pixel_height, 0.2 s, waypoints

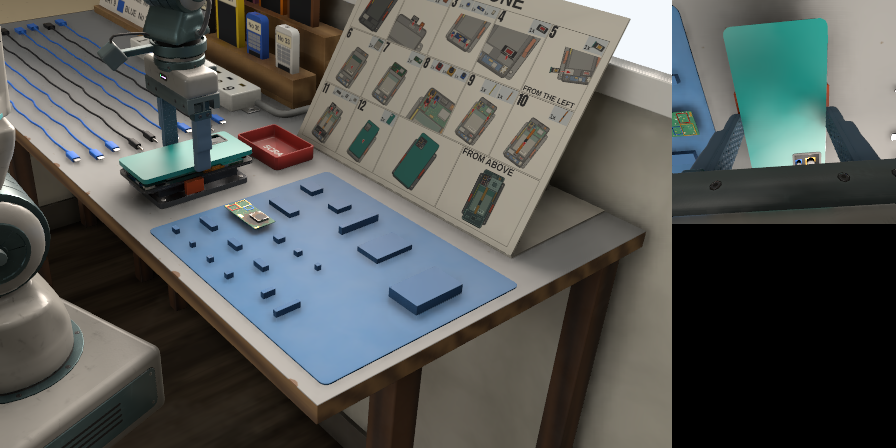R -186 461 974, 0 100 0, -63 0 78, 75. Camera 509, 2 50 86, 100 -3 0

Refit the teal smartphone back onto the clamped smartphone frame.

R185153041500501500490
